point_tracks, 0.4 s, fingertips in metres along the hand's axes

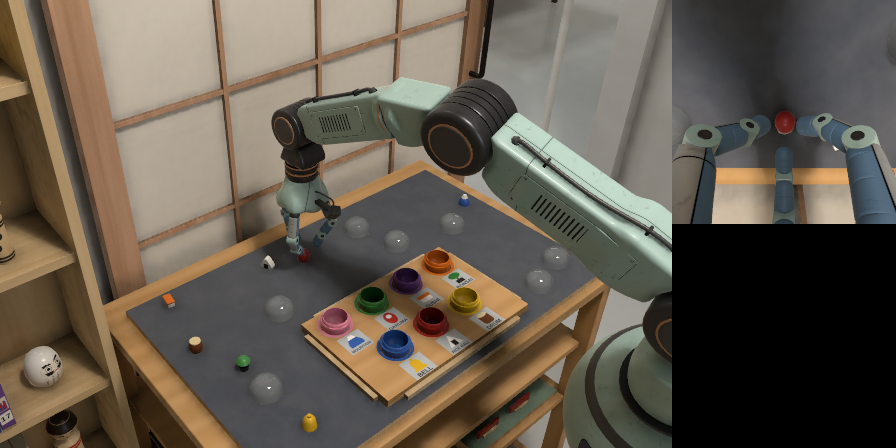R -61 34 1333, 0 81 58, -98 10 -14, 29, tips 0 -23 146, 19 11 146, -19 11 146. Base. Camera 861, 0 -81 -58
0: (301.3, 187.6, 1.263)
1: (315.8, 239.2, 1.337)
2: (290.2, 241.9, 1.330)
3 thumb: (0.000, -0.023, 0.146)
4 index: (0.019, 0.011, 0.146)
5 middle: (-0.019, 0.011, 0.146)
base: (0.000, 0.000, 0.000)

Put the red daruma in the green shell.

0: (300.9, 197.2, 1.276)
1: (316.4, 247.7, 1.350)
2: (288.7, 250.7, 1.342)
3 thumb: (0.000, -0.025, 0.147)
4 index: (0.022, 0.013, 0.147)
5 middle: (-0.021, 0.013, 0.147)
